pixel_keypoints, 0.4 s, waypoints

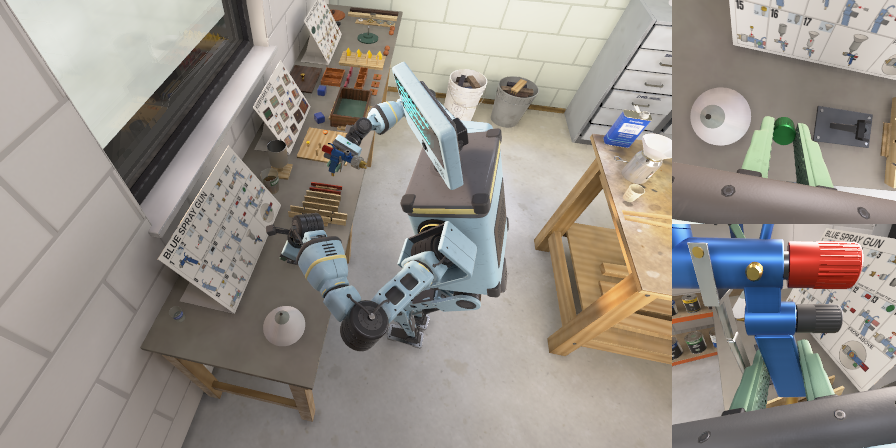R -10 -229 1451, -55 79 -26, -83 -54 12, 28. L -162 95 1176, -40 43 81, 27 -79 55, 21. Base. Camera 2079, 1 -61 -79

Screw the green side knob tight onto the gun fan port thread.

R513379500499414501495410498 L461521500451537498448549502 B491567489
